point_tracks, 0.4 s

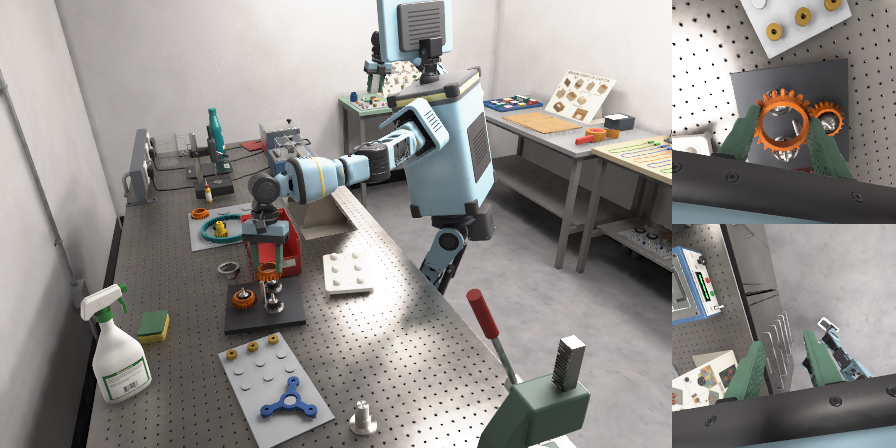R 168 -585 2130, -11 83 54, 95 -8 31, 41. L -178 111 1272, 1 96 28, -98 -5 20, 51. Base. Camera 833, -5 -89 -46
0: (377.9, 60.6, 2.065)
1: (367.2, 88.5, 2.121)
2: (380.2, 88.5, 2.140)
10: (264.3, 221.3, 1.238)
11: (253.7, 264.8, 1.279)
12: (279.5, 266.7, 1.265)
base: (0.000, 0.000, 0.000)

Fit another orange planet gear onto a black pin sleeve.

0: (377.9, 60.6, 2.065)
1: (367.1, 88.5, 2.121)
2: (380.1, 88.5, 2.140)
10: (266.4, 238.3, 1.260)
11: (257.6, 280.6, 1.300)
12: (279.4, 282.3, 1.288)
